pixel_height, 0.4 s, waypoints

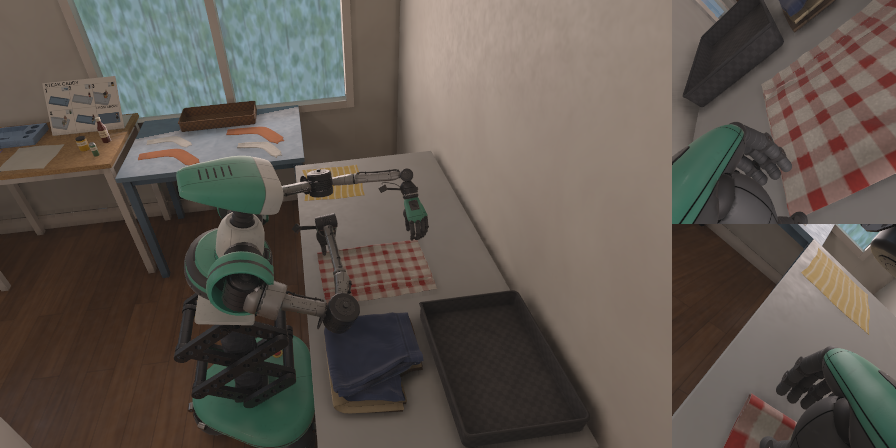R -117 1123 1277, 0 100 -2, -12 2 99, 42, tips 15 18 125, 21 76 125, 4 75 125, -13 76 122, -28 78 109. L 218 1122 1336, 0 100 1, -23 -1 97, 41, tips 15 -19 124, 21 -75 125, 4 -75 125, -13 -76 121, -27 -78 109. Base. Camera 1173, -4 62 78, 100 6 0

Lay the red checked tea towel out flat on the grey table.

R322253015498497499501t500500500i500500500m500500500r500500500l500500500 L410238016493504498499t500500500i500500500m500500500r500500500l500499500 B500500500
